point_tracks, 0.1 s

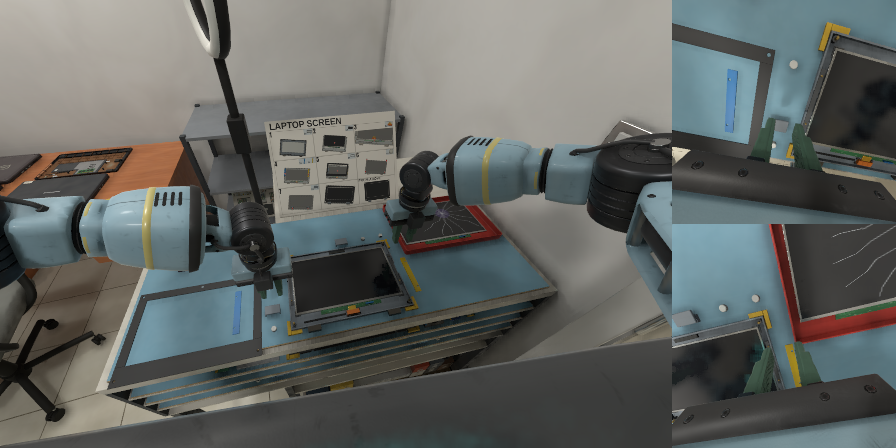R 180 35 685, 0 70 71, 98 -14 15, 29. L -148 155 582, -1 70 71, 98 -14 15, 25. Base. Head -8 45. Camera 588, 0 -71 -71
0: (411.1, 202.2, 0.600)
1: (392.9, 237.4, 0.682)
2: (410.0, 234.6, 0.689)
10: (260.0, 258.6, 0.497)
11: (280.5, 288.3, 0.586)
12: (260.6, 292.0, 0.579)
base: (0.000, 0.000, 0.000)
head: (-0.140, 0.784)

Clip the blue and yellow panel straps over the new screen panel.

0: (411.3, 202.3, 0.600)
1: (393.0, 237.4, 0.682)
2: (410.2, 234.7, 0.689)
10: (255.8, 257.9, 0.498)
11: (276.8, 287.8, 0.587)
12: (256.9, 291.5, 0.580)
head: (-0.143, 0.785)
